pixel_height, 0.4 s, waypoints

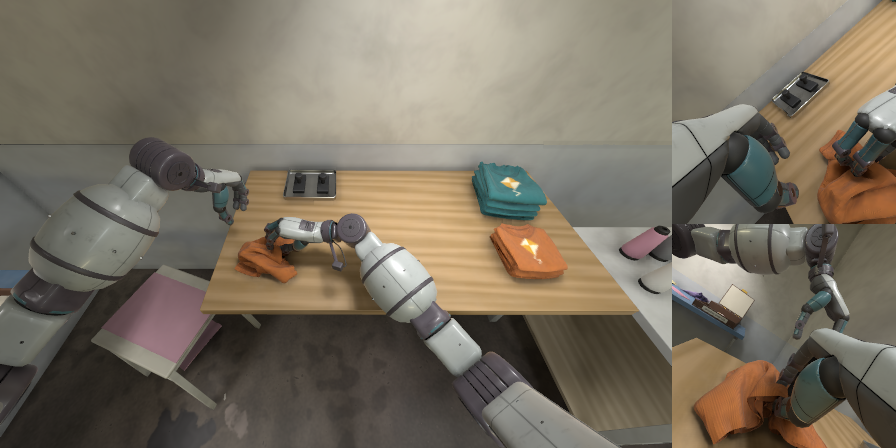R -181 628 479, -63 77 13, -75 -64 16, 11, tips 22 41 153, 30 71 155, 6 74 154. L -287 526 522, -1 100 -5, -26 -5 -96, 40, tips 22 -28 153, 30 -88 154, 6 -89 155. Base. Head 0 48. Camera 673, 0 74 67, 100 0 0

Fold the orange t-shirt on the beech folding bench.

R276245043500500500489t500506500i500490499m500492500 L234211146500500500499t500500500i500500500m500500500 B500500500
